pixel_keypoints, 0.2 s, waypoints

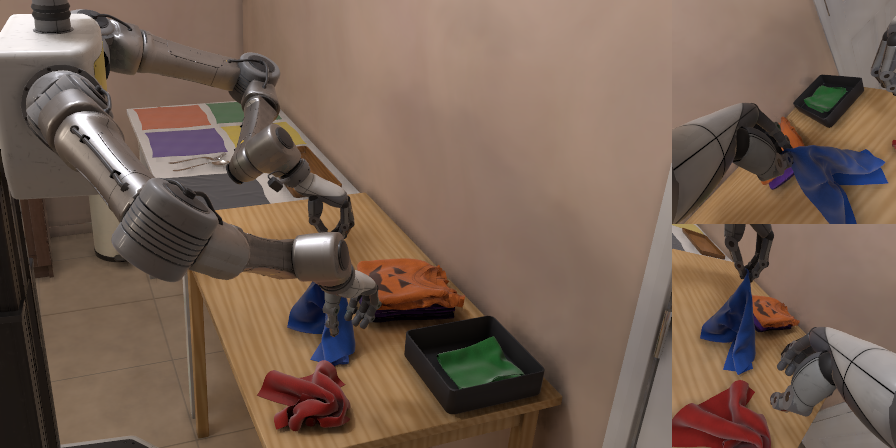R 14 181 1432, -12 84 53, 66 -33 67, 35, tips 14 25 134, 25 76 135, 7 77 135, -11 77 131. L -10 31 1623, 4 89 45, -100 7 -3, 0, tips 18 -47 132, 24 -60 134, 6 -61 135, -11 -58 131. Base. Camera 1747, 4 -90 -44

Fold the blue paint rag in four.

R513565512492648516513631514t500500500 L487422506486501507496500506t501488495i499508497m500505498 B500500500
